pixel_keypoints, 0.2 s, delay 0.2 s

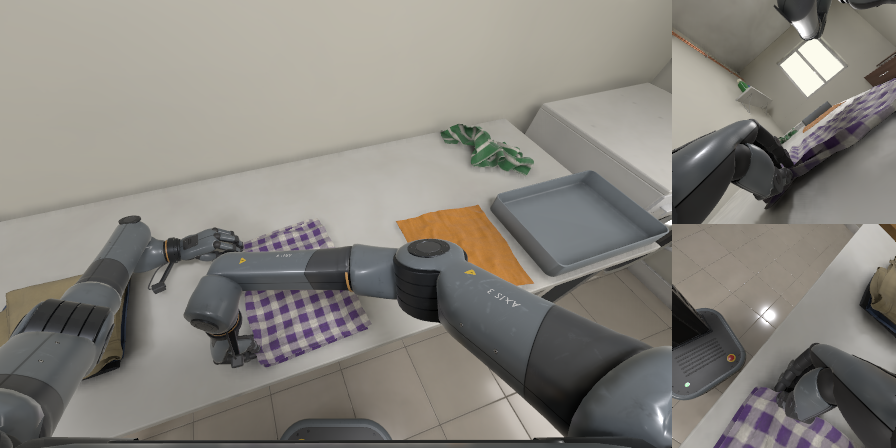R -179 276 643, 51 39 77, -80 54 26, 0, tips 16 46 121, 24 57 124, 6 58 124, -13 54 121. L -272 81 798, 64 29 71, -70 60 39, 0, tips 16 -45 121, 24 -58 125, 6 -57 124, -13 -52 121. Base. Head 0 52. Camera 1504, 0 -62 -78

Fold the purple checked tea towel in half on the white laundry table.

R374678501422684503415689502t504519490i499487494m500493497r500500500 L357527501398546502402540502t504480490i499517493m500507497r500500500 B500500500 E499500
